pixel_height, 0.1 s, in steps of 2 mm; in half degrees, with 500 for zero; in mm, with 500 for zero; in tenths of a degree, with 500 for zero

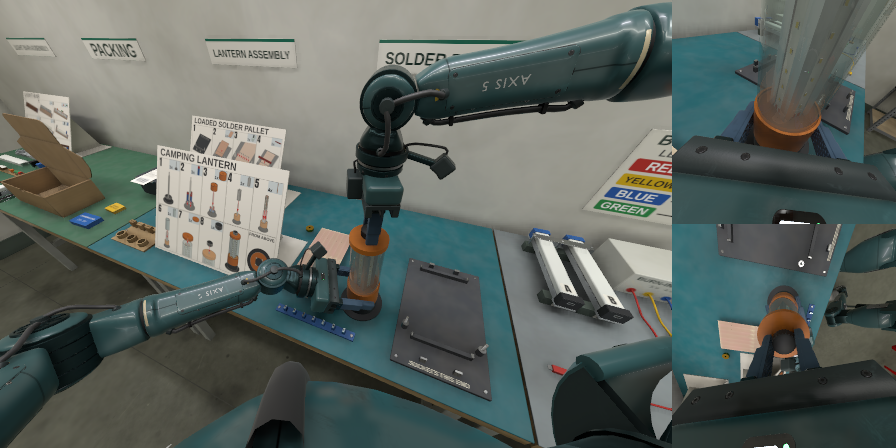R 61 265 296, 0 100 0, 2 0 -100, 29. L 65 446 297, 95 32 7, 7 1 -100, 70. Base. Camera 1278, 0 64 77, 100 0 0

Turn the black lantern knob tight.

R370230506499499500511 L364288416500500500490 B500500500
